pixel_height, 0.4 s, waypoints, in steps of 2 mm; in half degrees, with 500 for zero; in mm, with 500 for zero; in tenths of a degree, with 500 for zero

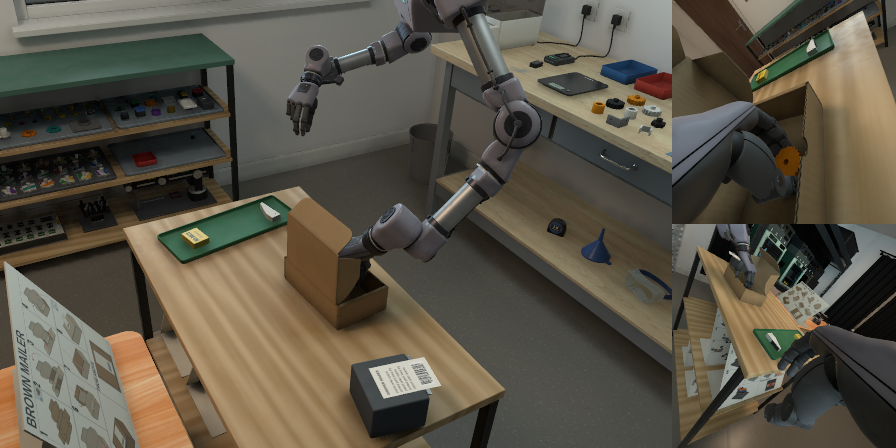R -59 827 1787, -8 97 -24, -30 -25 -92, 47, tips 15 16 125, 23 78 126, 5 78 126, -11 40 66, -27 38 59. L 65 923 1194, -5 100 2, 91 6 -41, 34, tips 14 -21 124, 23 -71 125, 5 -70 125, -12 -43 56, -28 -41 51. Base. Camera 1742, 2 54 84, 100 -4 0

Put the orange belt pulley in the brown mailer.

R303128457500500500501t500500500i500500500m500500500r500500500 L345283400500500500485t501483497i499507499m500509497r500501501l500500500
